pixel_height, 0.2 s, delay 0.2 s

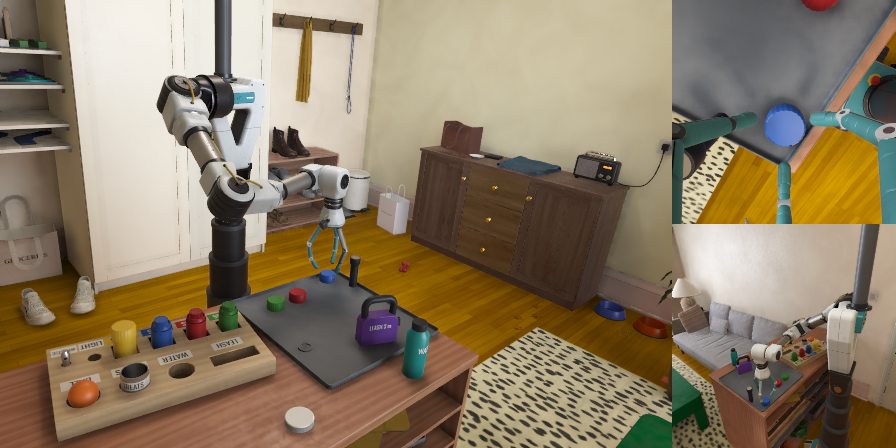R 28 680 1438, 1 100 1, -67 0 75, 65, tips 0 -39 199, 33 20 200, -33 20 199. Base. Camera 738, 3 35 94, 100 -8 0

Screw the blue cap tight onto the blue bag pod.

R327269039500500500501t500500500i500499500m500500500 B500500500
